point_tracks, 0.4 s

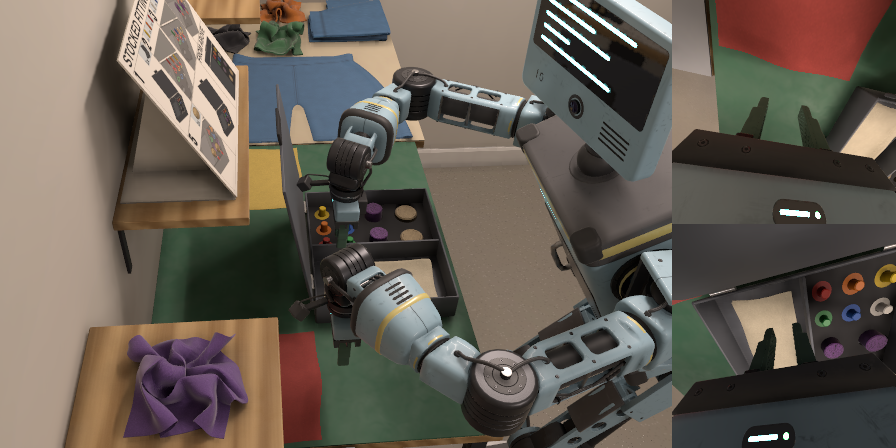R 10 28 1473, -7 74 67, -10 -67 74, 24. L 11 229 1272, -4 74 67, -10 -67 73, 42. Base. Camera 1126, 3 -74 -67
0: (344.3, 192.9, 1.393)
1: (340.8, 243.3, 1.457)
2: (338.8, 229.2, 1.489)
10: (344.1, 304.0, 1.191)
11: (339.1, 333.7, 1.295)
12: (342.6, 360.8, 1.249)
base: (0.000, 0.000, 0.000)

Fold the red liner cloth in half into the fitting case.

0: (344.4, 193.0, 1.393)
1: (340.9, 243.4, 1.457)
2: (338.8, 229.2, 1.490)
10: (327.5, 313.4, 1.197)
11: (323.5, 342.3, 1.300)
12: (326.5, 369.6, 1.254)
